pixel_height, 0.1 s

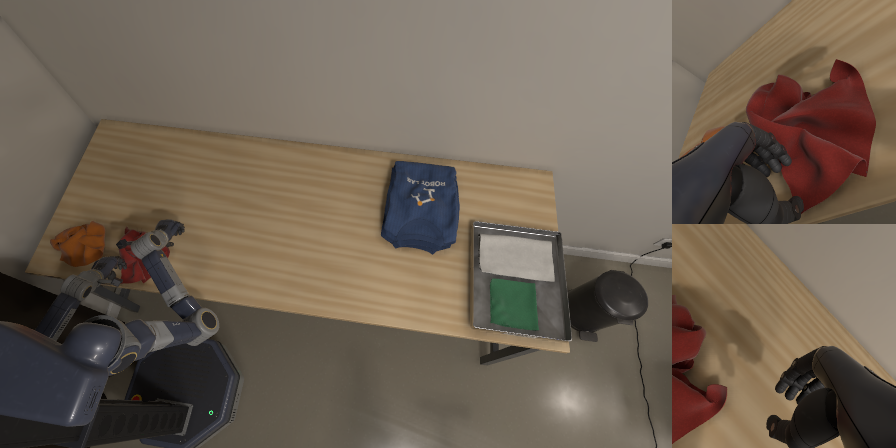R -624 1348 571, 0 100 0, -6 0 100, 26, tips 15 27 124, 21 67 125, 4 67 125, -12 68 122, -27 70 109. L -828 1429 462, -1 100 0, 2 0 -100, 37, tips 15 -21 124, 21 -72 125, 4 -72 125, -13 -74 122, -28 -75 109. Base. Camera 1460, -1 91 42, 100 1 0

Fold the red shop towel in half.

R171238113500500500499t500500500i500500500m500500500r500500500l500500500 L122274020500500500501t500500500i500501500r500500500l500500500 B500500500
